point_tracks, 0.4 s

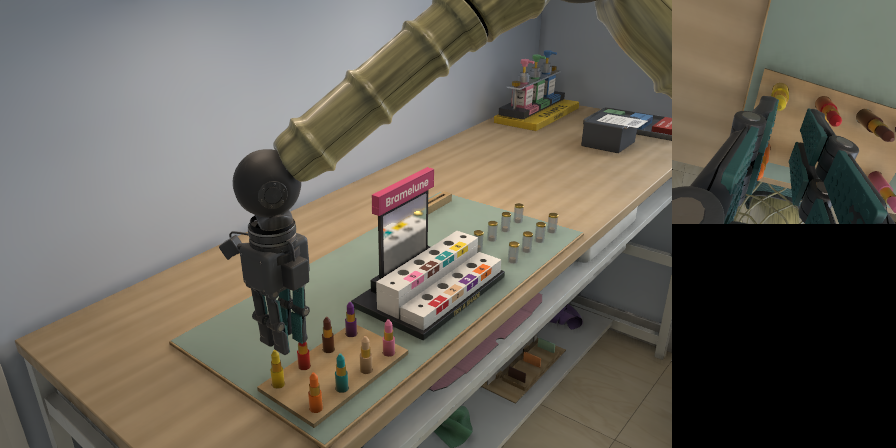R -76 154 929, 5 89 45, 68 -36 64, 22. Base. Camera 1519, -5 -90 -44
0: (274.3, 257.6, 0.875)
1: (271.1, 337.4, 0.915)
2: (292.7, 323.6, 0.943)
base: (0.000, 0.000, 0.000)

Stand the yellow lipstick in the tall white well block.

0: (273.5, 261.5, 0.876)
1: (270.1, 341.1, 0.916)
2: (292.0, 327.4, 0.943)
